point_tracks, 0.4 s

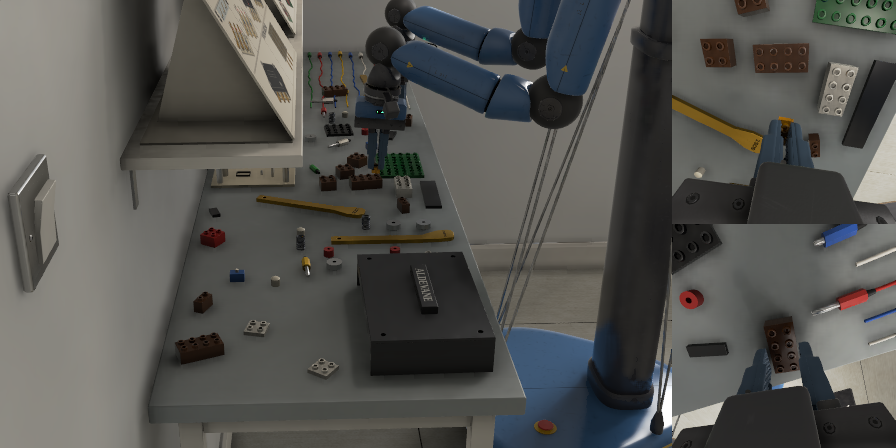R 151 -283 2218, 1 91 42, 15 -42 90, 32. L 78 -121 1787, -6 91 41, 100 7 0, 8. Base. Camera 1505, -1 -91 -42
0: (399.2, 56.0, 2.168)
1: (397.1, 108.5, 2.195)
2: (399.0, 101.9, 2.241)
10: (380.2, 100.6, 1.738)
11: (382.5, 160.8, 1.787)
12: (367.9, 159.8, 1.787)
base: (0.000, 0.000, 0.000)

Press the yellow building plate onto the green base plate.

0: (399.2, 56.0, 2.168)
1: (397.1, 108.5, 2.195)
2: (399.0, 101.9, 2.242)
10: (389.9, 92.2, 1.848)
11: (392.2, 148.7, 1.899)
12: (382.5, 148.5, 1.899)
